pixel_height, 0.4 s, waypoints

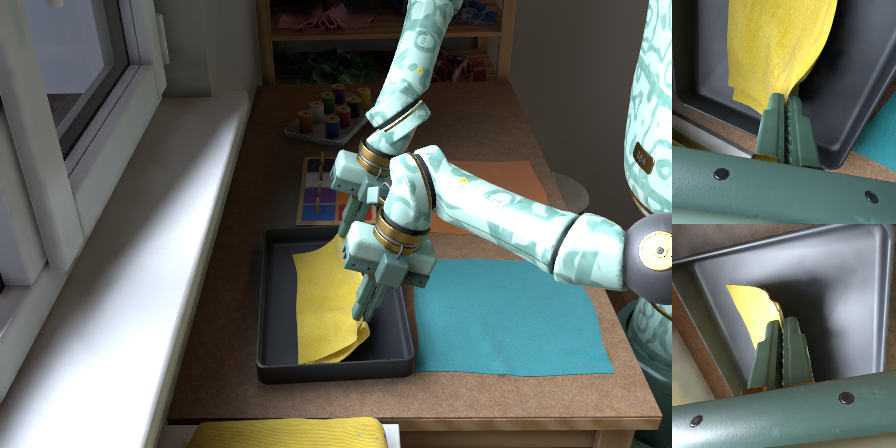R 1 647 981, -36 93 -2, 93 36 5, 2. L 19 648 784, -35 94 -3, 93 35 5, 3. Base. Camera 715, -1 54 84, 100 3 0

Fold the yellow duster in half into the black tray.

R360240046500500494501 L376321045500500499502 B500500500
